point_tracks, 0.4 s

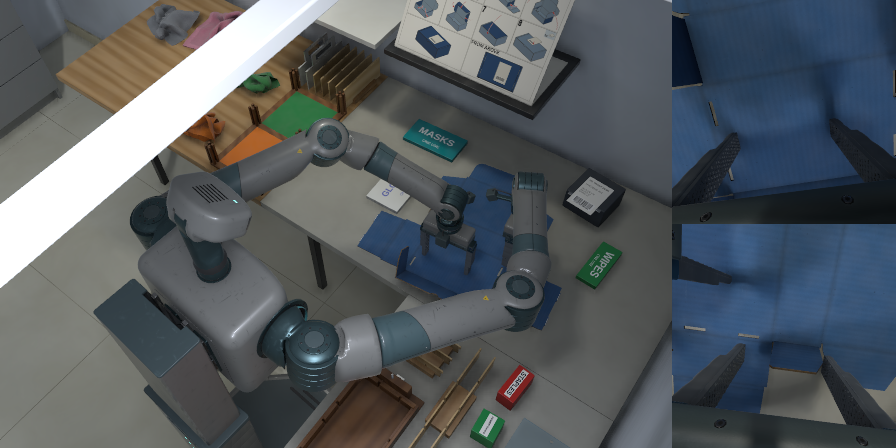R 480 62 1812, 8 58 81, 53 -72 46, 99. L 303 98 1857, 9 58 81, 84 40 -37, 117. Base. Camera 1598, -8 -58 -81
0: (520.3, 220.2, 1.715)
1: (504.9, 262.9, 1.785)
2: (522.9, 230.2, 1.839)
10: (447.4, 233.9, 1.760)
11: (467.9, 269.2, 1.832)
12: (423.2, 248.4, 1.883)
base: (0.000, 0.000, 0.000)

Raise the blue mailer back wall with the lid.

0: (520.0, 217.3, 1.687)
1: (502.2, 263.8, 1.743)
2: (520.7, 232.2, 1.812)
10: (446.7, 237.0, 1.771)
11: (467.2, 272.2, 1.843)
12: (422.5, 251.2, 1.894)
